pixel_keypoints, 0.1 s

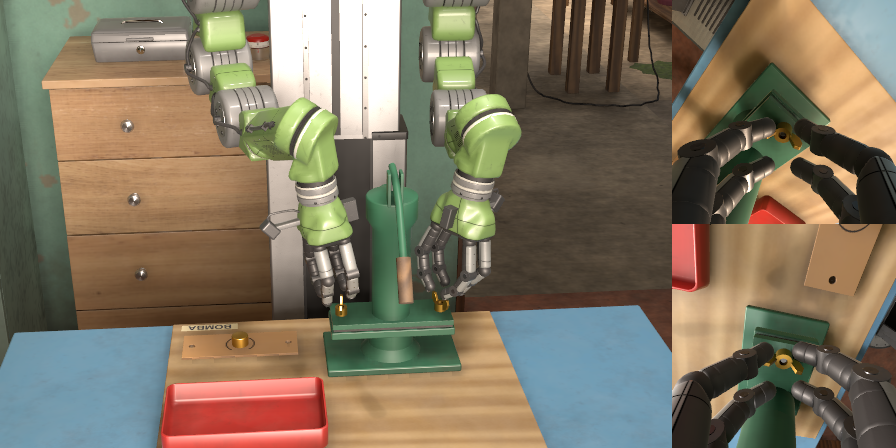R -1 97 1601, 16 90 41, -30 -35 89, 14, tips 19 -15 147, 18 15 146, -18 14 146, -18 -15 147. L 165 91 1611, -19 90 38, 71 40 -58, 14, tips 18 15 147, 18 -15 146, -18 -15 147, -18 14 146. Base. Camera 864, -1 -91 -40

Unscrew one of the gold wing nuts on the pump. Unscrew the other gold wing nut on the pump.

R484487501496605500501586502t500500500i500500500m500501500r500500500 L622478500612597496604578505t500499500i500500500m500500500r500500500 B500500500
